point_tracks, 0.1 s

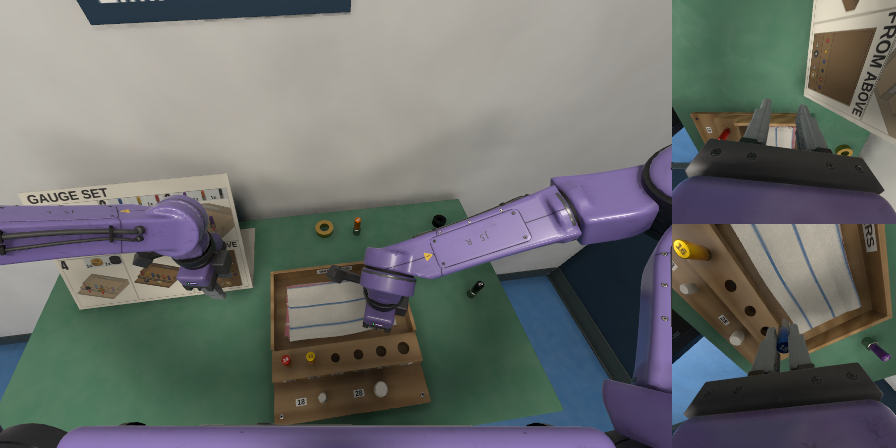R 81 191 599, 1 59 81, 22 -79 57, 17. L -239 124 608, 0 59 81, 4 -81 59, 36. Base. Head 0 54. Camera 712, 0 -59 -81
0: (381.4, 293.5, 0.502)
1: (373.4, 325.5, 0.588)
2: (375.9, 307.8, 0.610)
10: (197.6, 253.7, 0.511)
11: (223.2, 270.7, 0.624)
12: (215.7, 295.8, 0.591)
base: (0.000, 0.000, 0.000)
head: (0.002, 0.941)

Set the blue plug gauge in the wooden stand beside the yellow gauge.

0: (349.3, 320.1, 0.484)
1: (346.1, 344.7, 0.575)
2: (348.1, 334.3, 0.587)
10: (197.5, 253.9, 0.511)
11: (223.1, 270.8, 0.624)
12: (215.7, 295.9, 0.591)
